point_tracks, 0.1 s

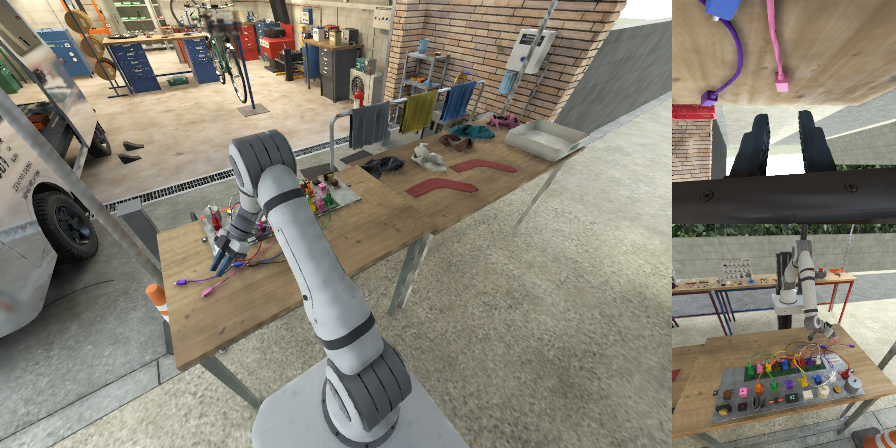R -376 145 766, -50 86 1, 76 45 -46, 24. Base. Camera 708, 0 -72 -70
0: (235.0, 236.2, 0.765)
1: (212.3, 265.3, 0.776)
2: (219.8, 272.8, 0.756)
base: (0.000, 0.000, 0.000)

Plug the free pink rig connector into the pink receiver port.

0: (235.7, 239.0, 0.771)
1: (213.0, 267.7, 0.782)
2: (220.3, 275.2, 0.762)
